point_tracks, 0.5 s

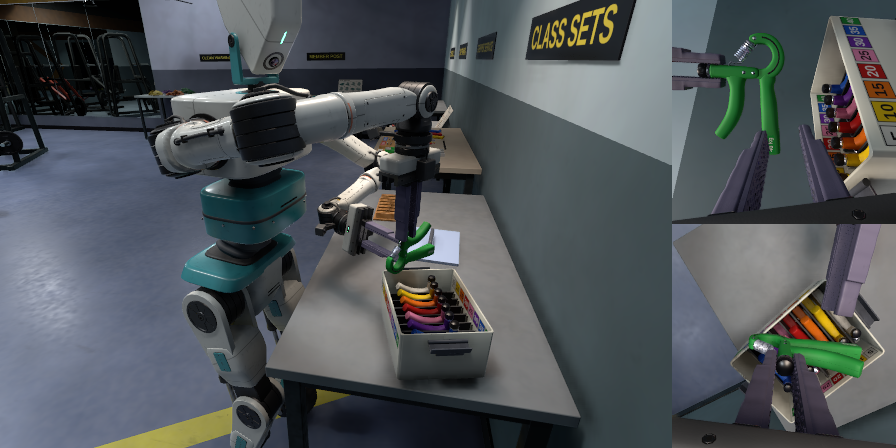R 143 17 765, 1 91 41, 74 -28 61, 17. L 149 62 888, 65 33 -68, -16 94 31, 34. Base. Camera 606, -1 -92 -40
0: (408.9, 175.0, 0.716)
1: (399.0, 234.2, 0.754)
2: (410.4, 228.9, 0.777)
10: (362.3, 231.3, 0.970)
11: (395.3, 259.2, 0.896)
12: (400.1, 238.4, 0.880)
base: (0.000, 0.000, 0.000)

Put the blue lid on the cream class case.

0: (426.1, 151.4, 0.675)
1: (420.3, 214.7, 0.715)
2: (421.0, 210.8, 0.733)
10: (407.2, 216.4, 0.995)
11: (431.7, 253.9, 0.933)
12: (449.0, 239.4, 0.945)
